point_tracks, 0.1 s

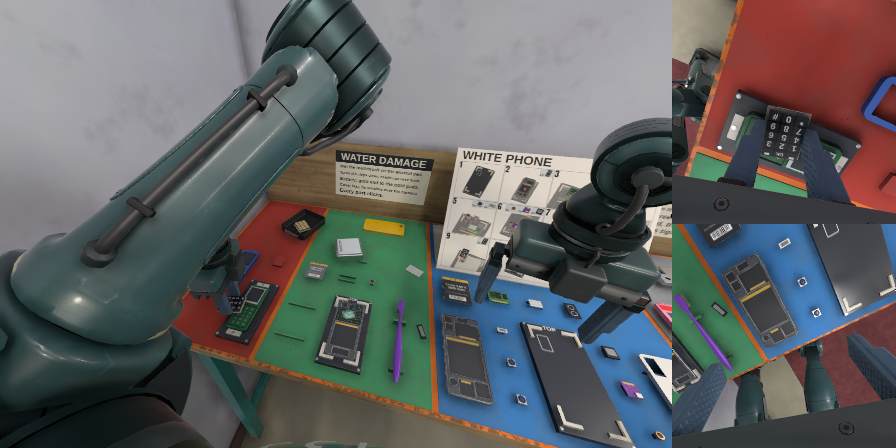R 258 115 339, 0 80 60, 87 29 -39, 110. L -216 155 523, -1 80 60, 6 -60 80, 33. Base. Head 29 37. Camera 488, 0 -80 -60
0: (582.6, 241.3, 0.267)
1: (476.7, 290.7, 0.365)
2: (592.3, 332.5, 0.314)
10: (212.7, 256.4, 0.451)
11: (233.9, 288.5, 0.544)
12: (223.7, 310.3, 0.501)
base: (0.000, 0.000, 0.000)
head: (0.507, 0.643)

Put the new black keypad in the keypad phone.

0: (582.6, 241.2, 0.267)
1: (476.6, 290.6, 0.365)
2: (592.2, 332.4, 0.314)
10: (215.1, 258.7, 0.447)
11: (231.5, 292.1, 0.537)
12: (232.0, 311.2, 0.501)
head: (0.504, 0.643)
